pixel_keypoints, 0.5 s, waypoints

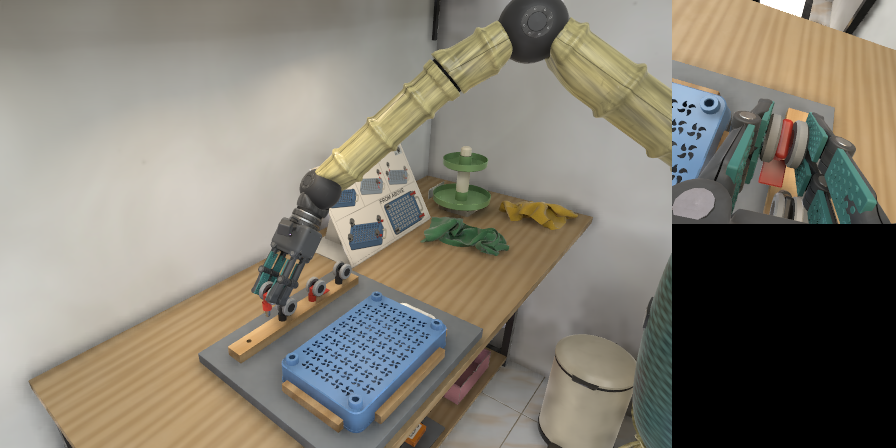R -130 135 922, -43 90 -10, -74 -28 60, 31. Camera 691, -2 -90 -44

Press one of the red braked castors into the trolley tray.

R553510496536596501520585495
